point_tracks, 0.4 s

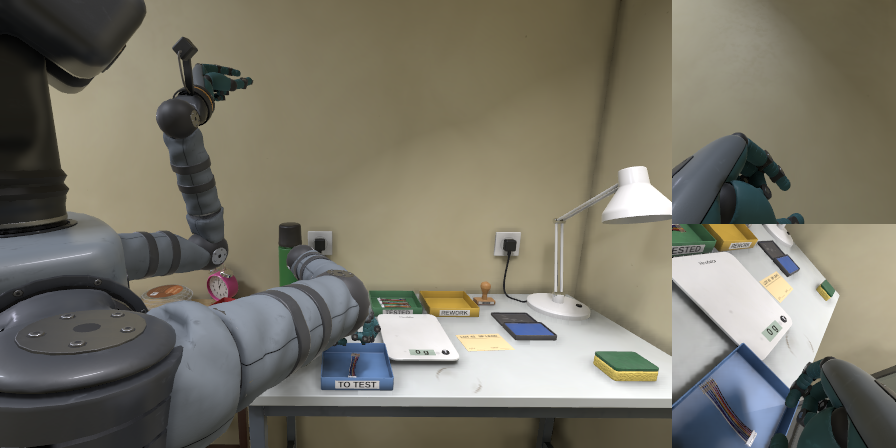R 38 261 702, 1 99 11, 99 -3 12, 16, tips 17 25 106, 17 69 108, 6 44 74, -10 40 66, -21 39 60. L -202 -311 699, 64 -36 68, 72 58 -38, 14, tips 15 -26 124, 15 -67 126, 6 -44 74, -10 -40 66, -21 -39 60. Camera 471, 0 -98 -20
0: (352.6, 291.2, 0.688)
1: (344.6, 346.6, 0.700)
2: (361.2, 345.4, 0.704)
3: (0.017, 0.025, 0.106)
4: (0.017, 0.069, 0.108)
5: (0.006, 0.044, 0.074)
6: (-0.010, 0.040, 0.066)
7: (-0.021, 0.039, 0.060)
10: (185.4, 79.6, 0.618)
11: (244.3, 79.4, 0.693)
12: (234.5, 72.9, 0.706)
13: (0.015, -0.026, 0.124)
14: (0.015, -0.067, 0.126)
15: (0.006, -0.044, 0.074)
16: (-0.010, -0.040, 0.066)
17: (-0.021, -0.039, 0.060)

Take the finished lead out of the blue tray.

0: (351.4, 311.1, 0.700)
1: (343.1, 365.3, 0.711)
2: (359.5, 364.0, 0.716)
3: (0.018, 0.025, 0.106)
10: (185.5, 79.7, 0.618)
11: (244.3, 79.5, 0.693)
12: (234.5, 73.0, 0.706)
15: (0.006, -0.044, 0.075)
